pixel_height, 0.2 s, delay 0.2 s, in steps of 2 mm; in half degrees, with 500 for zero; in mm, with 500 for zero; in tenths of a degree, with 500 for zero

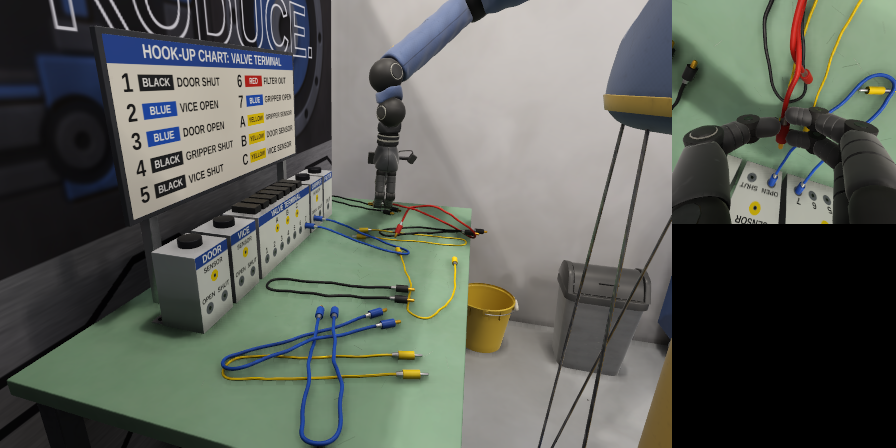R 131 349 1149, -6 100 5, -1 5 -100, 5, tips 0 -16 158, 15 10 160, -15 13 160. Base. Camera 1287, 0 33 94, 100 0 0

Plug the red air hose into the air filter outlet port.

R354198464495527499495t500520486i500483489m500482489 B500500500
